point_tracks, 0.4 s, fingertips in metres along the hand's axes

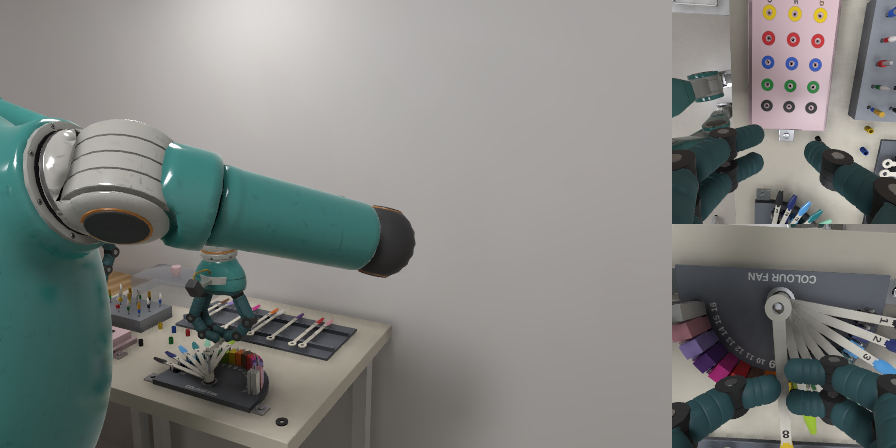R -192 198 910, 0 98 21, -94 -7 32, 2, tips 0 -11 130, 12 9 131, -12 9 131. L -443 103 966, -2 97 24, 42 -21 88, 29, tips 0 24 146, 12 -22 147, -12 -22 147. Base. Camera 474, 1 -97 -23
0: (219.3, 271.9, 0.884)
1: (228.2, 340.2, 0.906)
2: (216.8, 338.4, 0.913)
3 thumb: (0.000, -0.011, 0.130)
4 index: (0.012, 0.009, 0.131)
5 middle: (-0.012, 0.009, 0.131)
10: (84.5, 215.1, 0.937)
11: (101.5, 275.6, 0.988)
12: (79.2, 283.8, 0.944)
13 thumb: (0.000, 0.024, 0.146)
14 index: (0.012, -0.022, 0.147)
15 middle: (-0.012, -0.022, 0.147)
base: (0.000, 0.000, 0.000)

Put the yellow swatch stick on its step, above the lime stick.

0: (219.6, 279.2, 0.887)
1: (227.9, 346.9, 0.909)
2: (217.6, 345.3, 0.916)
3 thumb: (0.000, -0.008, 0.128)
4 index: (0.012, 0.006, 0.130)
5 middle: (-0.012, 0.006, 0.129)
13 thumb: (0.000, 0.024, 0.145)
